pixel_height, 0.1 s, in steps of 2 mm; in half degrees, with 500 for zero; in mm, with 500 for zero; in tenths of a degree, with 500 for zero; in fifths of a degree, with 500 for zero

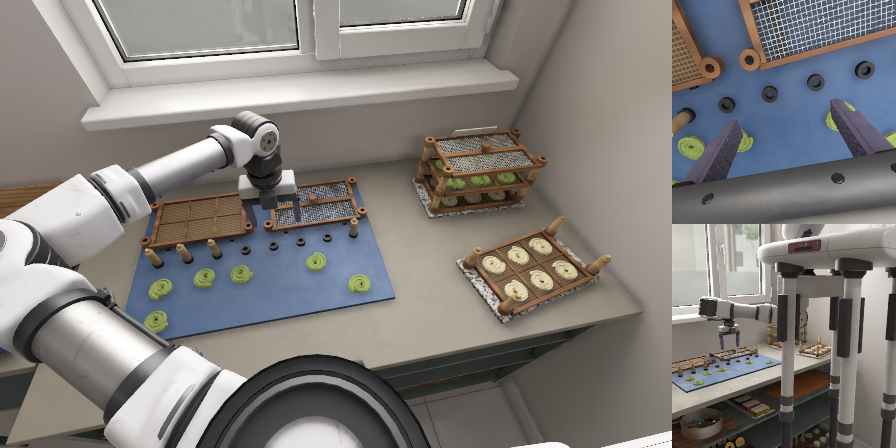R -139 526 453, 1 100 -1, 99 -1 16, 90. Base. Head -10 50. Camera 1402, 0 77 64, 100 0 0

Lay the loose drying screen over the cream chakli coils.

R253216436501499501500 B500500500
